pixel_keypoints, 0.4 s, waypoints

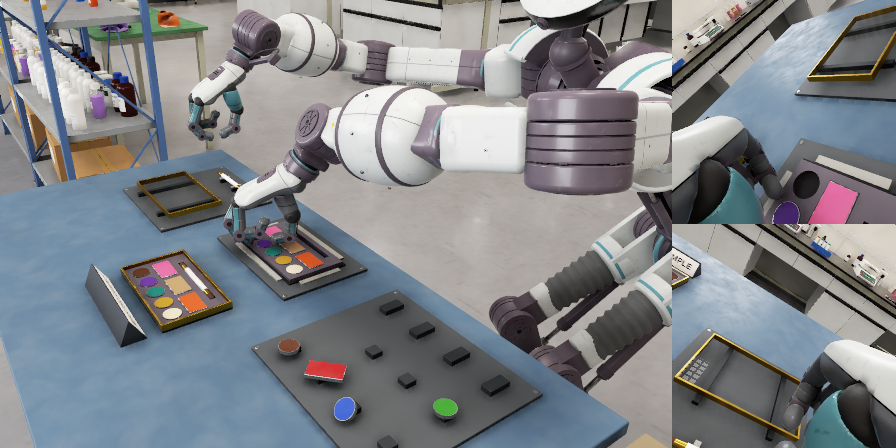R -270 -193 1383, -1 90 44, -88 20 -44, 4, tips 24 41 133, 27 75 135, 8 54 93. L -135 38 1131, -2 89 45, 100 0 4, 15, tips 24 -33 133, 26 -84 135, 8 -55 92. Camera 554, 0 -89 -45

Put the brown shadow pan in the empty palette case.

R377293500387371501375373499t500500500i500500500m500501500 L425431477438522478416522477t500500499i500500501m500500501
